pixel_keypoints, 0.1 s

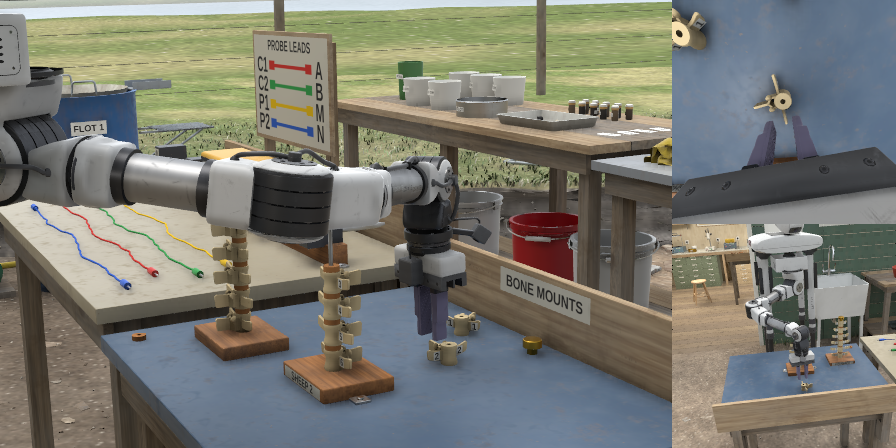R 141 154 1612, 6 97 22, 55 16 -82, 24. Base. Camera 546, -3 -98 -21

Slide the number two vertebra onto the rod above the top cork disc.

R591545501585657501604668501 B500500500
